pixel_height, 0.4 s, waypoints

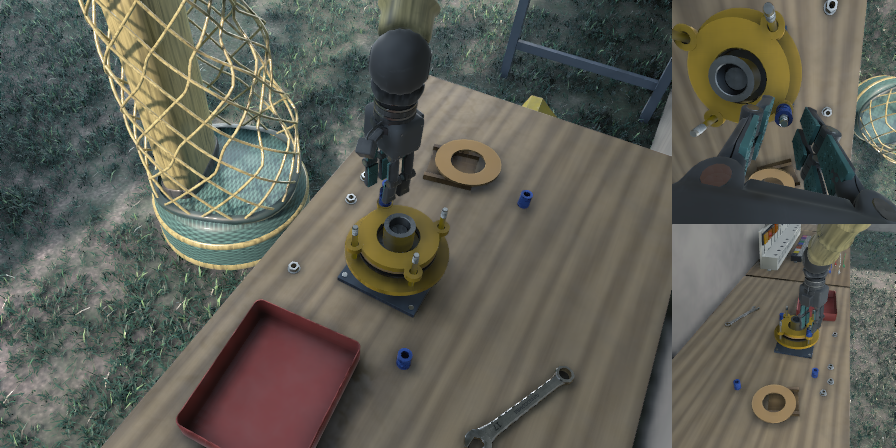R 85 664 644, -1 100 0, -58 0 82, 36. Camera 815, 0 77 64, 100 0 0

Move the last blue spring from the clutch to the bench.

R385189130500500500500
